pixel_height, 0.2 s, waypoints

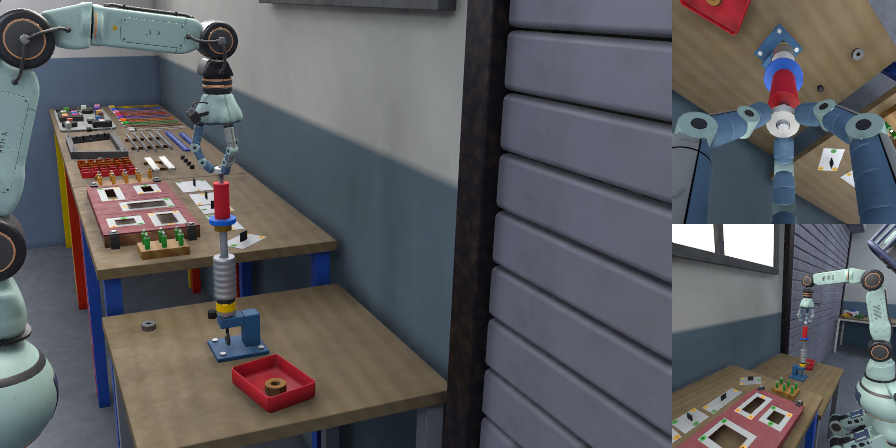R -235 337 1511, 0 100 0, -60 0 80, 23, tips 0 -20 146, 16 9 145, -17 10 145. Base. Camera 753, 0 29 96, 100 0 0

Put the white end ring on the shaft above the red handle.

R220172401500500500485t500507497i492495496m508494496 B500500500
